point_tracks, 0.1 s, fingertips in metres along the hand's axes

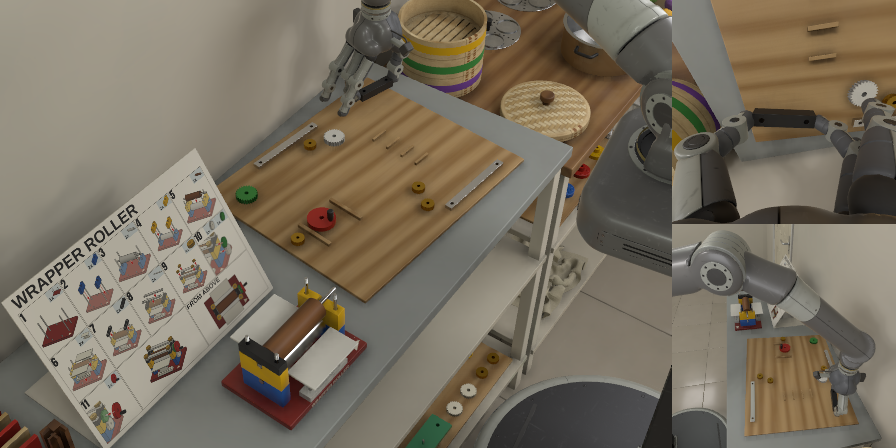R 81 -297 2141, 1 70 72, -79 44 -42, 77, tips 0 -51 176, 30 107 170, 0 49 178, -30 107 169. Base. Camera 1397, -2 -70 -71
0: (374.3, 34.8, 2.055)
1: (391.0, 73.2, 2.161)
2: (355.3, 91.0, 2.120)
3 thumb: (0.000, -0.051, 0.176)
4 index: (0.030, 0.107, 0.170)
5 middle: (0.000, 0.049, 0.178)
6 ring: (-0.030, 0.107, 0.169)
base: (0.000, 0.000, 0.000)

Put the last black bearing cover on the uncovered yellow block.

0: (370.5, 43.1, 2.010)
1: (386.6, 84.1, 2.111)
2: (353.4, 98.0, 2.081)
3 thumb: (0.000, -0.029, 0.172)
4 index: (0.030, 0.100, 0.174)
5 middle: (0.000, 0.019, 0.172)
6 ring: (-0.030, 0.099, 0.173)
